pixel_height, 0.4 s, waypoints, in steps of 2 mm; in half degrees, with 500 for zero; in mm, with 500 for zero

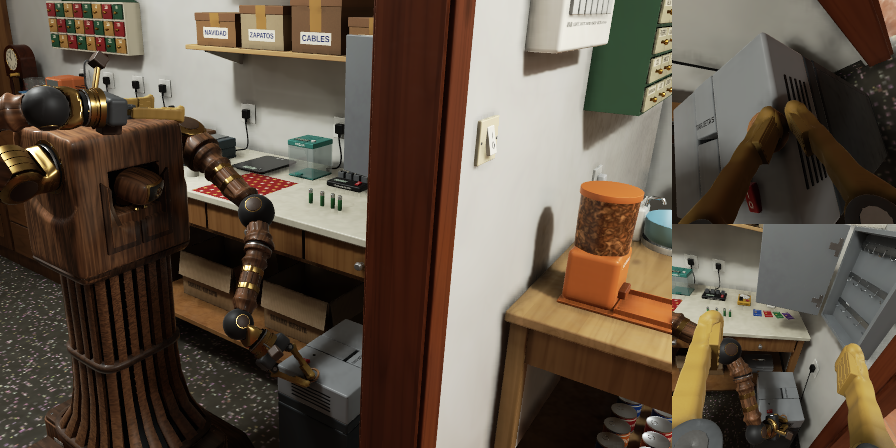R -324 191 1133, 72 10 69, 68 6 -73, 100. L -58 841 1211, 76 64 -9, -51 50 -70, 5. Camera 1384, 1 35 94, 100 -1 0

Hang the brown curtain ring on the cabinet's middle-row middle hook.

R161107597500500500500 L325320337491506496495
